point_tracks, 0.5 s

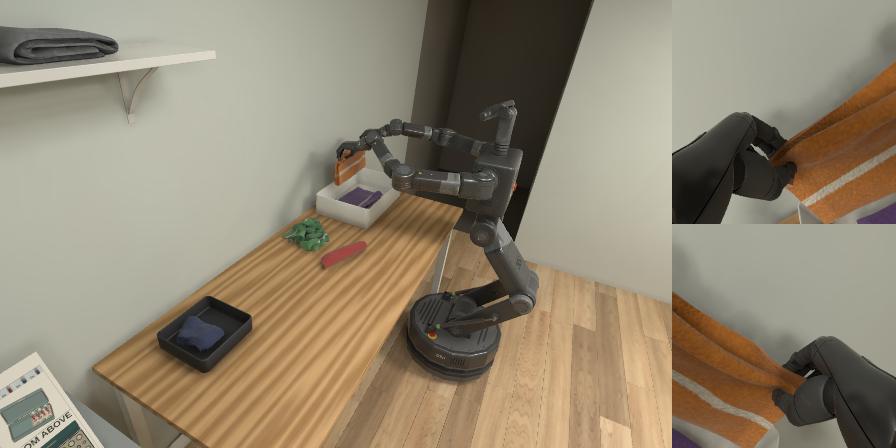R 161 -449 2258, -39 68 62, -78 -60 17, 5, tips 17 42 122, 20 63 127, 4 61 125, -13 58 121, -28 56 109. L 39 -344 2067, -39 68 62, 78 60 -17, 1, tips 20 -45 121, 23 -62 126, 5 -60 125, -13 -56 123, -28 -55 109. Base. Camera 1052, 5 -86 -50
0: (372.4, 127.6, 2.183)
1: (364.7, 146.2, 2.256)
2: (361.2, 143.7, 2.260)
3: (0.017, 0.042, 0.122)
4: (0.020, 0.063, 0.127)
5: (0.004, 0.061, 0.125)
6: (-0.013, 0.058, 0.121)
7: (-0.028, 0.056, 0.109)
10: (352.0, 139.0, 1.993)
11: (344.1, 158.7, 2.065)
12: (340.9, 156.4, 2.069)
13: (0.020, -0.045, 0.121)
14: (0.023, -0.062, 0.126)
15: (0.005, -0.060, 0.125)
16: (-0.013, -0.056, 0.123)
17: (-0.028, -0.055, 0.109)
base: (0.000, 0.000, 0.000)

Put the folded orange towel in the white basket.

0: (366.2, 138.7, 2.238)
1: (356.9, 155.1, 2.313)
2: (354.4, 152.9, 2.315)
3: (0.021, 0.077, 0.101)
4: (0.020, 0.035, 0.114)
5: (0.005, 0.049, 0.119)
6: (-0.012, 0.055, 0.119)
10: (345.8, 150.8, 2.048)
11: (336.4, 168.3, 2.122)
12: (333.7, 165.9, 2.125)
13: (0.021, -0.077, 0.101)
14: (0.020, -0.036, 0.114)
15: (0.005, -0.049, 0.119)
16: (-0.013, -0.054, 0.122)
17: (-0.028, -0.056, 0.109)
